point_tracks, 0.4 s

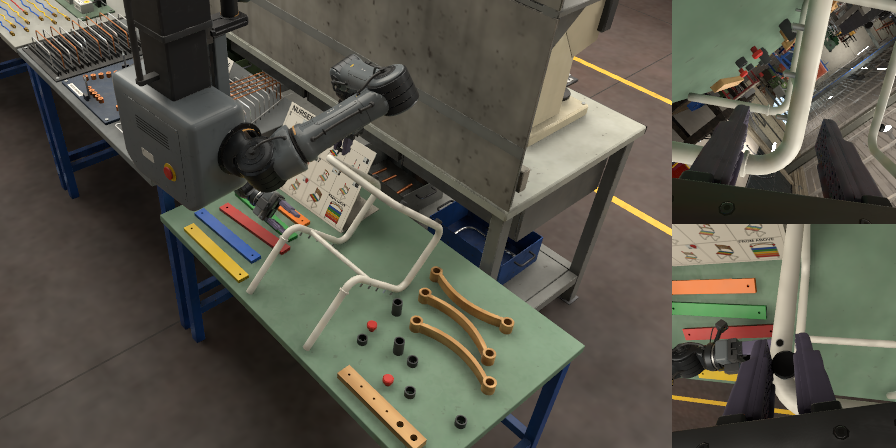R 18 -226 2057, -12 64 76, 76 55 -35, 21. L -147 -4 2205, 72 59 -36, 57 -80 -17, 56. Base. Camera 1593, 3 -75 -66
0: (346.5, 115.5, 1.966)
1: (335.8, 142.9, 2.064)
2: (346.3, 150.0, 2.050)
10: (262.7, 199.8, 2.249)
11: (295.4, 212.1, 2.199)
12: (281.9, 231.5, 2.212)
base: (0.000, 0.000, 0.000)

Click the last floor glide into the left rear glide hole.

0: (347.3, 117.5, 1.994)
1: (339.3, 146.1, 2.088)
2: (344.4, 149.6, 2.081)
10: (262.7, 199.8, 2.249)
11: (295.4, 212.2, 2.199)
12: (281.9, 231.5, 2.212)
